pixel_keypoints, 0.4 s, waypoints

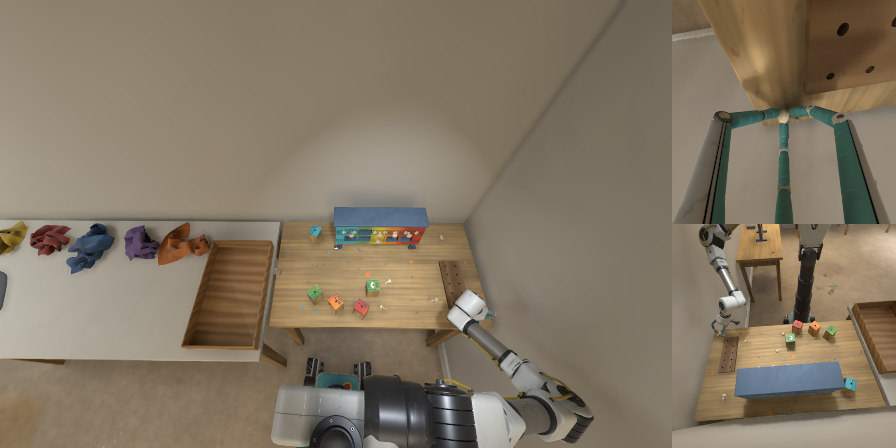R 646 411 1181, 53 43 73, 52 -85 11, 16, tips 0 -14 199, 13 7 199, -13 7 199. Base. Camera 2041, -1 -55 -84

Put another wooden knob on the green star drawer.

R629620442624632457627627456t500504499i495497498m506496498 B500500500
